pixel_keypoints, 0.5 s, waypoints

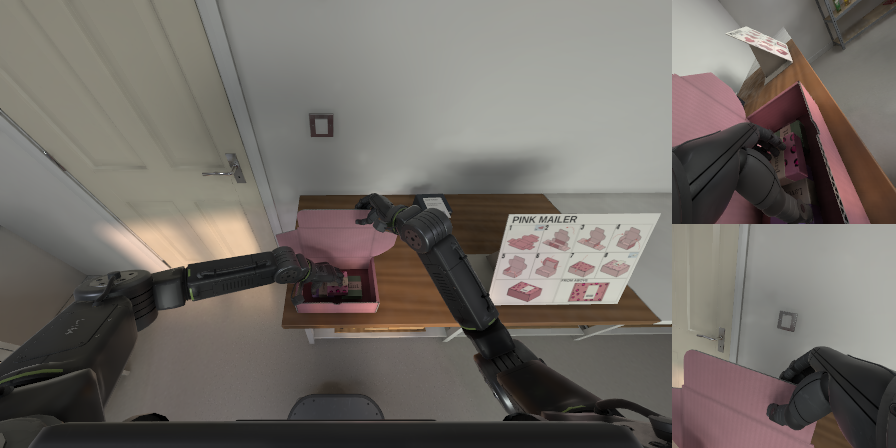R 60 -23 591, -58 32 75, -1 -92 39, 17, tips 13 23 105, 18 53 106, 4 52 106, -10 53 102, -23 56 92. L -27 196 688, 1 65 76, -94 27 -22, 69, tips 13 2 104, 18 -80 105, 3 -80 105, -10 -81 102, -23 -79 90. Base. Head 0 49. Camera 1570, 0 -66 -75

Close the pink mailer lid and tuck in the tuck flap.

R556457501522490506521480495t499509500i500489500m500490500r500490500l500490500 L488565505474603501505587506t500500500i500501500m501499501r499500500l499497499 B500500500
